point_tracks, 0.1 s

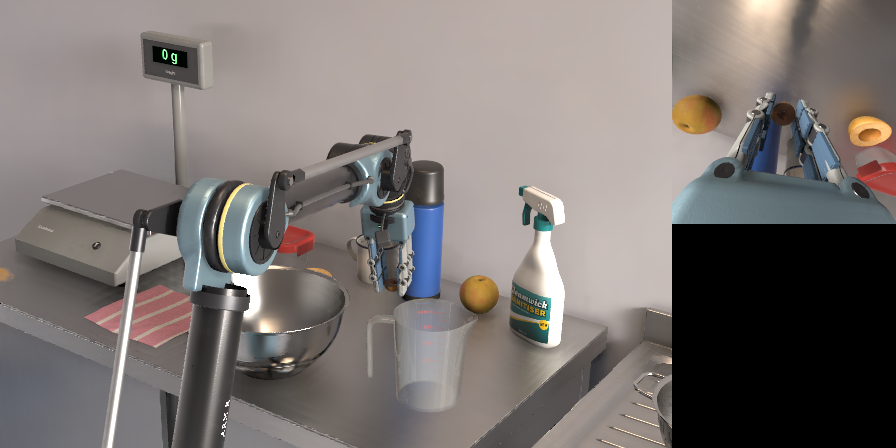R 103 99 2049, 9 84 54, -93 -13 35, 33. Camera 907, 1 -93 -36
0: (387.1, 222.0, 1.985)
1: (404.9, 279.0, 2.040)
2: (377.7, 274.9, 2.058)

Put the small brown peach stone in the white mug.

0: (369.9, 200.5, 1.995)
1: (388.5, 257.4, 2.051)
2: (361.9, 254.8, 2.067)
